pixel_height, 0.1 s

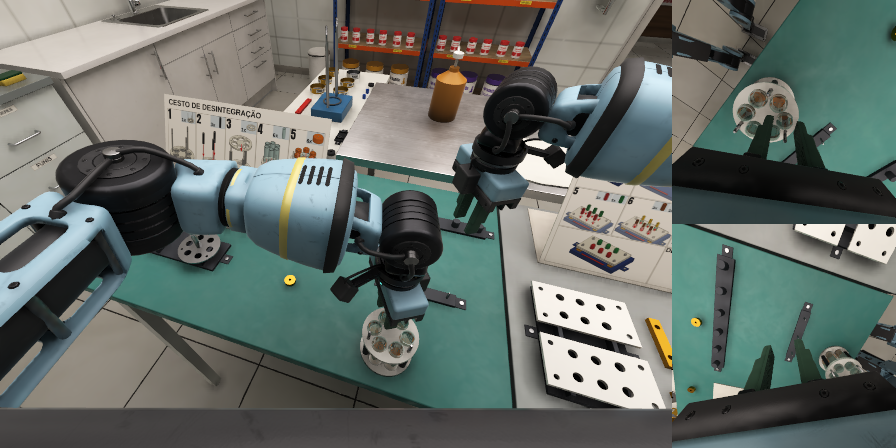R 232 371 358, 1 100 0, 20 0 -98, 30. L 87 462 227, 1 100 0, -20 0 98, 30. Base. Head 0 47. Camera 561, 0 73 68, 100 0 0

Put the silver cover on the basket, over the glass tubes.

R466218190 L380302121500504500501 B500500500
